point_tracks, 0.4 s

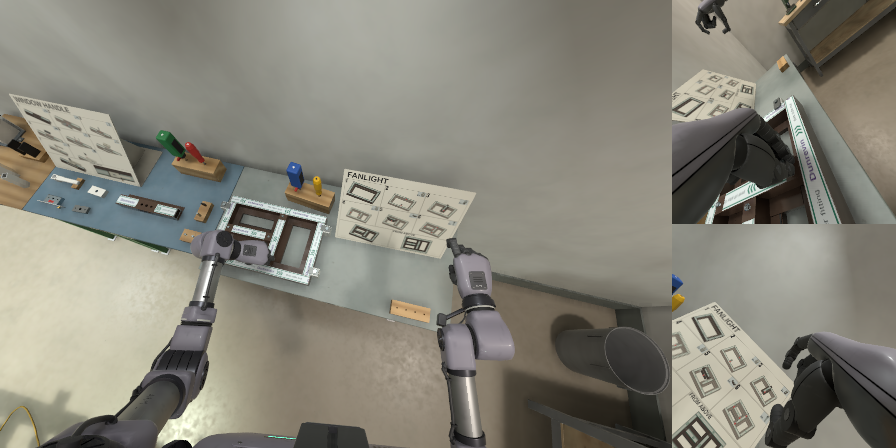R 310 84 663, 10 -28 95, -8 -96 -27, 31, tips 15 14 110, 24 78 111, 5 43 74, -11 40 66, -27 38 60. L -257 135 884, 4 28 96, -100 -5 6, 0, tips 15 -41 124, 21 -52 125, 5 -50 125, -11 -40 61, -27 -38 56. Base. Camera 944, 0 -36 -93
0: (468.6, 275.4, 0.549)
1: (449.6, 262.7, 0.670)
2: (450.6, 245.1, 0.656)
3: (0.015, 0.014, 0.110)
4: (0.024, 0.078, 0.111)
5: (0.005, 0.043, 0.074)
6: (-0.011, 0.040, 0.066)
7: (-0.027, 0.038, 0.060)
10: (251.2, 255.6, 0.769)
11: (260.8, 260.4, 0.885)
12: (266.2, 260.7, 0.884)
13: (0.015, -0.041, 0.124)
14: (0.021, -0.052, 0.125)
15: (0.005, -0.050, 0.125)
16: (-0.011, -0.040, 0.061)
17: (-0.027, -0.038, 0.056)
base: (0.000, 0.000, 0.000)

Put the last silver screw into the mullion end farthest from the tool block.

0: (468.6, 275.4, 0.549)
1: (449.7, 262.6, 0.670)
2: (450.6, 245.1, 0.656)
6: (-0.011, 0.040, 0.065)
7: (-0.027, 0.038, 0.059)
10: (252.0, 256.2, 0.776)
11: (258.9, 260.7, 0.892)
12: (269.2, 261.4, 0.890)
13: (0.015, -0.031, 0.124)
14: (0.022, -0.064, 0.126)
15: (0.005, -0.064, 0.125)
16: (-0.011, -0.040, 0.066)
17: (-0.027, -0.038, 0.059)
